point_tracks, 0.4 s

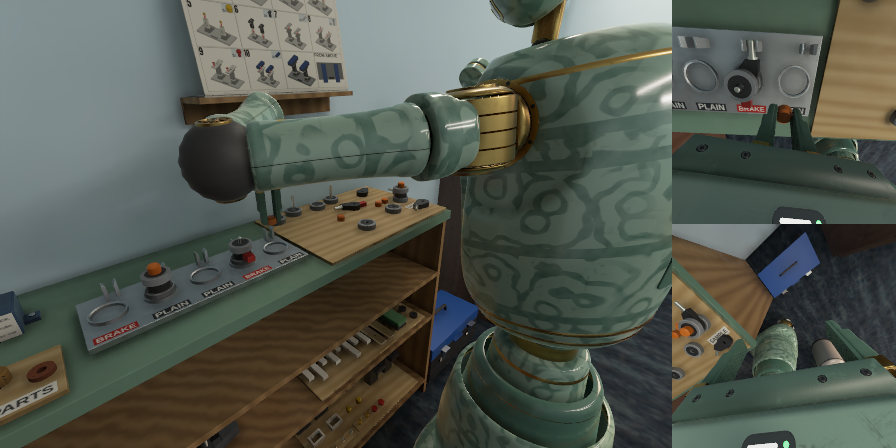R 430 -264 1062, 3 92 40, 94 -16 31, 110. L -143 -15 703, 3 92 39, 84 -23 48, 20. Base. Camera 371, -2 -92 -40
0: (470.2, 104.4, 1.015)
1: (448.7, 144.7, 1.042)
2: (480.8, 141.5, 1.082)
10: (263.5, 161.7, 0.656)
11: (278.1, 214.3, 0.713)
12: (261.1, 218.3, 0.694)
base: (0.000, 0.000, 0.000)

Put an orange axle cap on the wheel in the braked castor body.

0: (470.2, 104.5, 1.015)
1: (448.7, 144.7, 1.043)
2: (480.8, 141.5, 1.082)
10: (228.9, 170.1, 0.634)
11: (242.0, 225.0, 0.685)
12: (232.7, 227.1, 0.675)
